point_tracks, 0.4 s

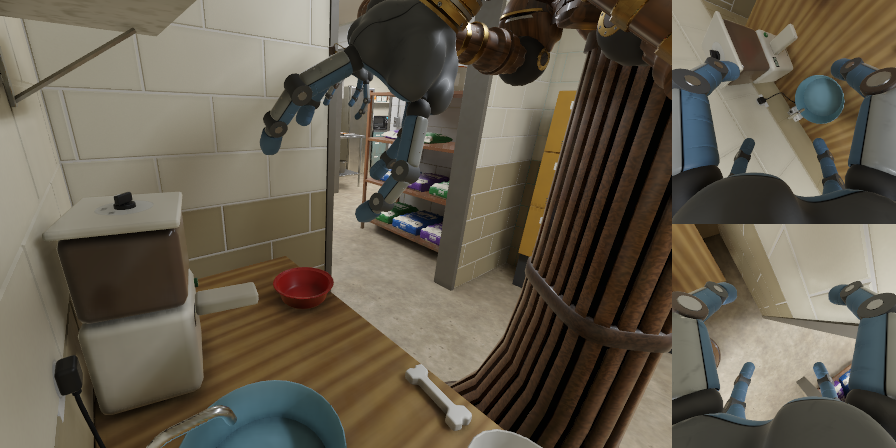R 17 -464 1205, -46 71 53, 51 -28 81, 163, tips 0 -93 179, 90 0 179, 0 90 179, -90 0 179. L -3 -85 401, -56 65 52, 71 5 70, 162, tips 0 93 179, 89 0 179, 0 -89 179, -89 0 179. Camera 557, 3 -94 -35
0: (354.8, 70.0, 1.141)
1: (326.5, 99.8, 1.131)
2: (350.8, 101.5, 1.279)
3: (0.000, -0.093, 0.179)
4: (0.090, 0.000, 0.179)
5: (0.000, 0.090, 0.179)
6: (-0.090, 0.000, 0.179)
10: (394.8, 70.1, 0.339)
11: (377.3, 167.9, 0.465)
12: (271.3, 138.7, 0.337)
13: (0.000, 0.093, 0.179)
14: (0.089, 0.000, 0.179)
15: (0.000, -0.089, 0.179)
16: (-0.089, 0.000, 0.179)

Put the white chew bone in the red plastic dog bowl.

0: (351.3, 80.9, 1.135)
1: (324.9, 110.7, 1.131)
2: (345.8, 112.2, 1.260)
3: (0.000, -0.082, 0.179)
4: (0.072, 0.000, 0.179)
5: (0.000, 0.072, 0.179)
6: (-0.072, 0.000, 0.179)
10: (380.6, 135.8, 0.386)
11: (357.5, 209.3, 0.499)
12: (273.4, 179.5, 0.398)
13: (0.000, 0.080, 0.179)
14: (0.071, 0.000, 0.179)
15: (0.000, -0.071, 0.179)
16: (-0.071, 0.000, 0.179)
